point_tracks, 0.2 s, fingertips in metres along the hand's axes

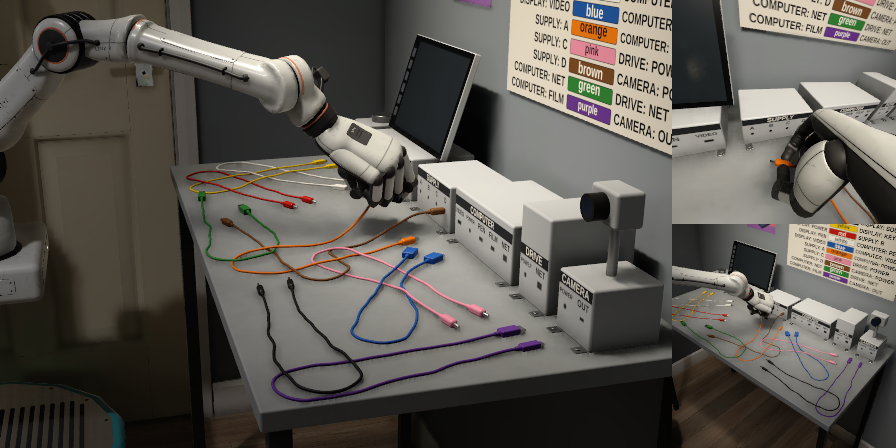R 83 -39 1710, 15 74 65, 93 12 -35, 0, tips 25 53 154, 26 79 156, 10 61 92, -14 58 82, -31 59 74. Base. Camera 1327, -1 -95 -31
0: (372.9, 148.6, 1.632)
1: (375.8, 200.9, 1.714)
2: (386.3, 202.2, 1.707)
3 thumb: (0.025, 0.053, 0.154)
4 index: (0.026, 0.079, 0.156)
5 middle: (0.010, 0.061, 0.092)
6 ring: (-0.014, 0.058, 0.082)
7 little: (-0.031, 0.059, 0.074)
base: (0.000, 0.000, 0.000)

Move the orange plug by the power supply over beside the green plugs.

0: (350.8, 128.0, 1.629)
1: (354.6, 181.3, 1.710)
2: (365.2, 182.6, 1.703)
3 thumb: (0.028, 0.072, 0.144)
4 index: (0.030, 0.060, 0.145)
5 middle: (0.010, 0.063, 0.090)
6 ring: (-0.014, 0.060, 0.080)
7 little: (-0.030, 0.059, 0.073)
